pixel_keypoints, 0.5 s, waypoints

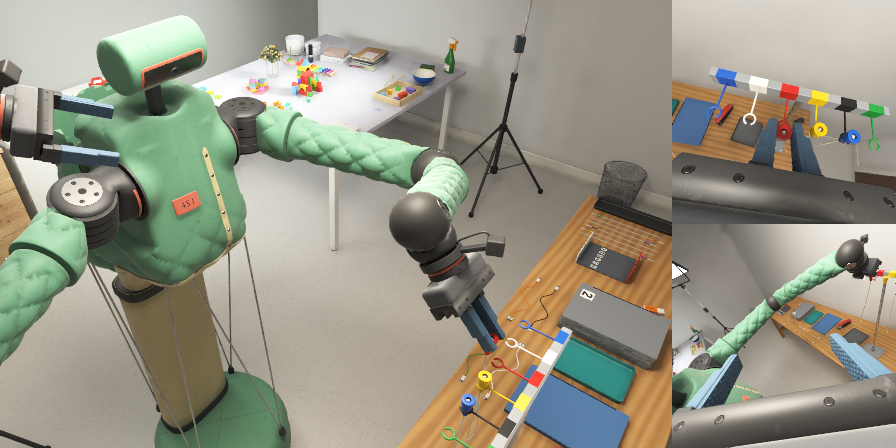R -344 -135 775, 84 7 54, 34 70 -62, 110. L 234 171 775, 54 84 9, -64 47 -61, 18. Camera 2061, 0 -79 -61

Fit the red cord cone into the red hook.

R179342500269328500275405500 L621575489658684492667665487
